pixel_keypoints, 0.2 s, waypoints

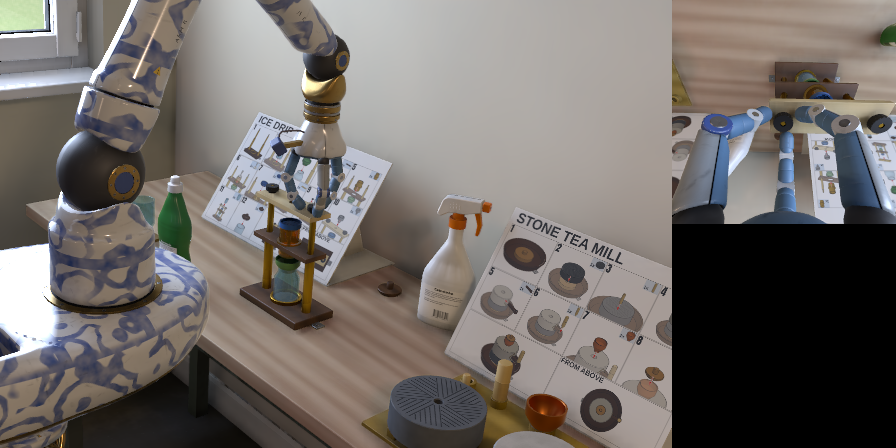R -36 -34 1473, -8 93 37, -23 -38 90, 31, tips 0 -24 146, 20 12 146, -18 14 146. Base. Camera 1441, 8 -92 -37

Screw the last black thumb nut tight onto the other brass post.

R483368500481478498475460501i501500501m497498501 B500500500
